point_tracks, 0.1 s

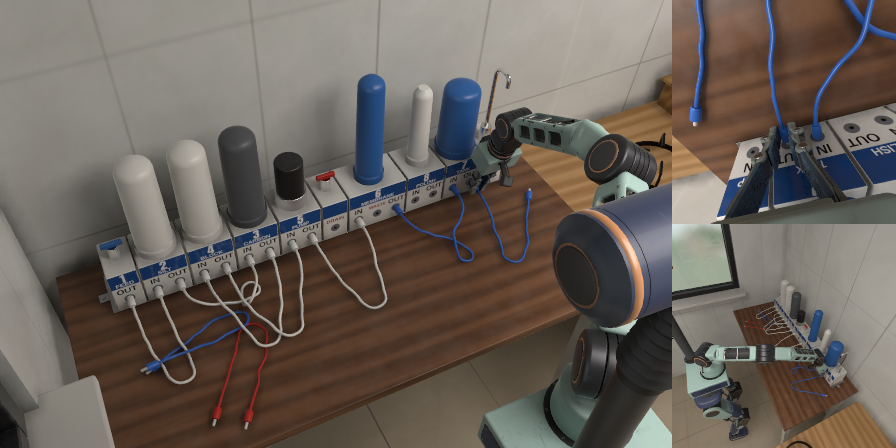R 363 -100 1776, -12 43 90, -91 31 -27, 15. Base. Camera 1298, -1 -68 -74
0: (491.0, 160.6, 1.668)
1: (481.8, 182.3, 1.781)
2: (470.3, 186.3, 1.771)
base: (0.000, 0.000, 0.000)

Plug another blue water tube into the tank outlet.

0: (489.1, 157.9, 1.673)
1: (477.1, 180.0, 1.784)
2: (470.5, 182.3, 1.778)
